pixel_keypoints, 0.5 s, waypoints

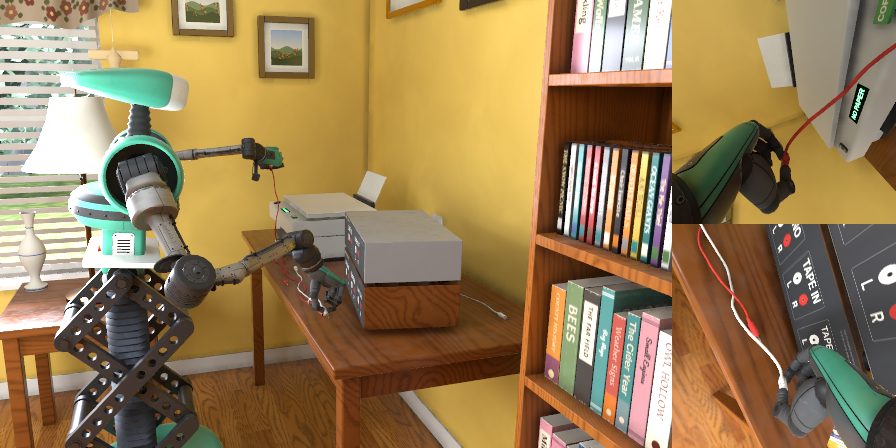R -27 244 1565, 1 99 -11, 74 7 67, 1, tips 18 35 106, 18 58 108, 6 45 63, -10 43 56, -22 42 51. L -259 -222 2297, -24 22 95, -96 8 -27, 1, tips 17 -34 107, 18 -56 108, 6 -45 63, -10 -43 56, -22 -42 51. Base. Camera 1380, 0 -98 -22

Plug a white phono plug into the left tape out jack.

R486560499488626508491625506t501509495i502491495m500500500r500500500l501499501 L449373458445382463448382461t500494497i501505496m500500501r500500500l500500500 B500500500
